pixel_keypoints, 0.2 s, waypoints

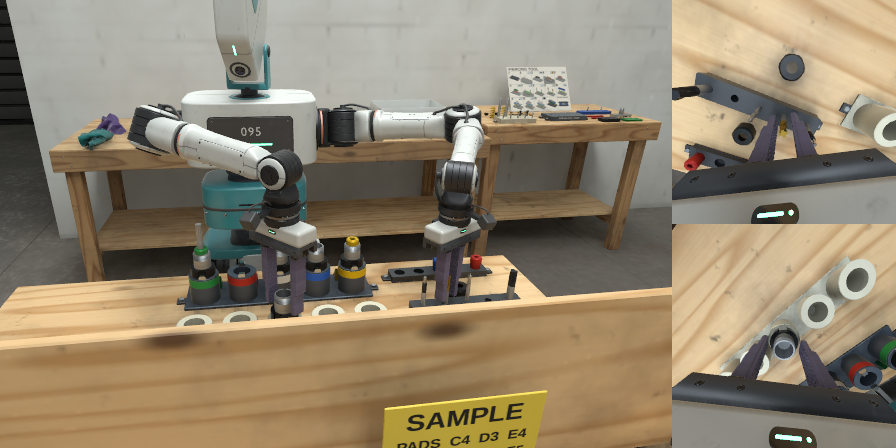R -98 147 942, -1 92 39, -77 -26 59, 58. L 237 146 1064, -1 92 39, -77 24 -59, 25. Base. Camera 611, 1 -92 -39

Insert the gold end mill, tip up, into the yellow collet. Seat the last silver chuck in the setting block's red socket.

R446528500454618513441608488 L614524500605602507611598493 B500500500
